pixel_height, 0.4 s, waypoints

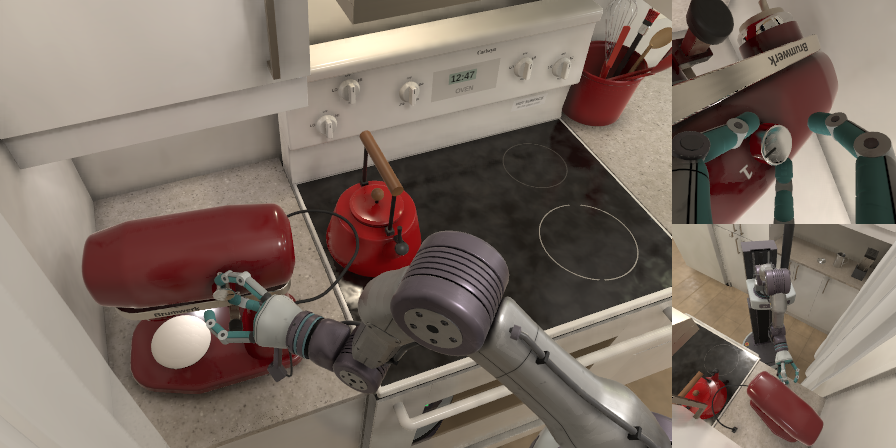R -160 674 410, -87 14 47, -39 -79 -47, 44, tips 0 -29 123, 24 14 123, -26 15 123. Camera 958, 0 77 63, 100 0 0

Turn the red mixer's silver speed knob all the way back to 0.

R222298284500500500481t500510498i488493497m512493497
